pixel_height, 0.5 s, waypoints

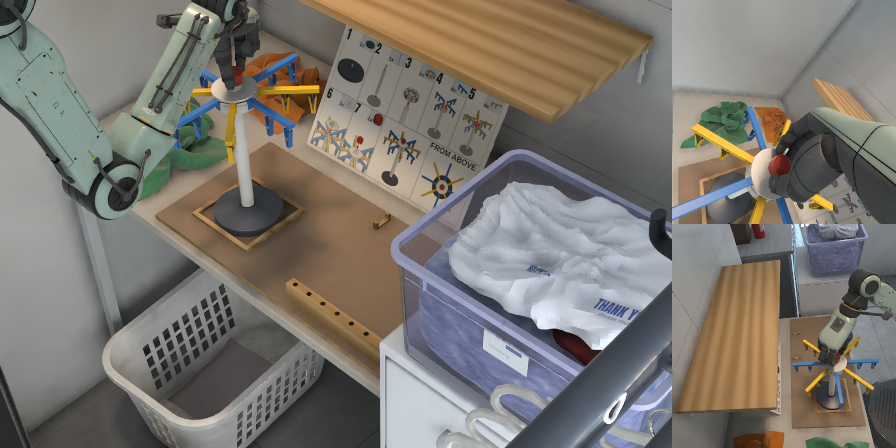R -222 1082 1582, 0 100 0, 6 0 100, 33, tips 20 30 149, 31 82 150, 8 82 150, -13 48 79. Camera 1437, -2 68 73, 100 3 0

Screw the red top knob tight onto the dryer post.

R231070356500444500482t500511498i499494499m500494499r500500499
